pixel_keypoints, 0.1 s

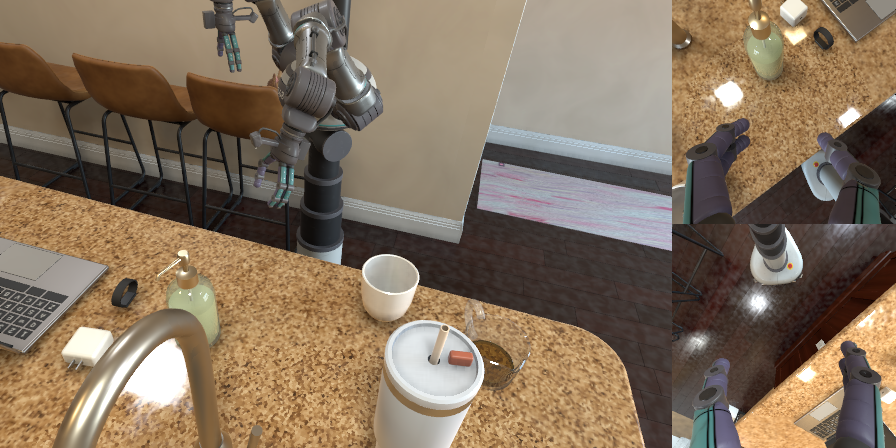R -232 -351 997, -6 78 62, 49 56 -67, 83, tips 0 -50 96, 8 49 97, -8 49 97. L -112 -53 759, -43 84 34, -54 -54 65, 54, tips 0 33 97, 8 -32 97, -8 -32 97. Camera 1568, 6 -78 -62

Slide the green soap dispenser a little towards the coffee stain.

R387163500 L453380499407462478425493485t500503500i500501500m500501500
